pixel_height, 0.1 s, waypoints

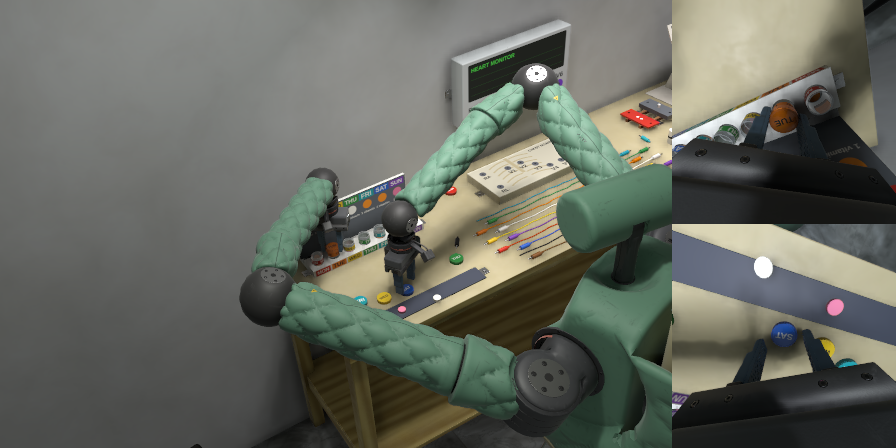R 29 1247 1354, 1 100 0, -53 0 -85, 51. L -161 1226 1503, 0 100 -1, -99 0 17, 37. Base. Camera 1279, -7 61 79, 99 12 0

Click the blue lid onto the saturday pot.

R405281033500500500500 L331244059502500500489 B500500500
